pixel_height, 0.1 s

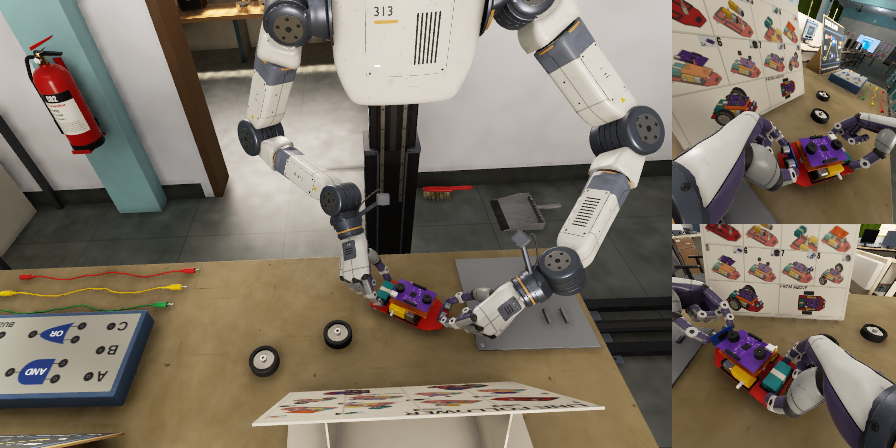R 54 747 551, 51 84 -17, -28 -2 -96, 34, tips 20 14 124, 16 82 125, 6 44 73, -10 40 65, -22 40 58. L 182 719 472, -67 62 42, 53 0 85, 23, tips 15 -20 125, 15 -71 125, 6 -45 63, -10 -42 57, -22 -42 52. Base. Camera 771, -5 70 72, 100 7 0

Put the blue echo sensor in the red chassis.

R381290015502500501498t495501500i499497500m500500499r500500500l500500500 L447312047498500499485t500496499i500504499m500501504r500501503l501501503 B500500500
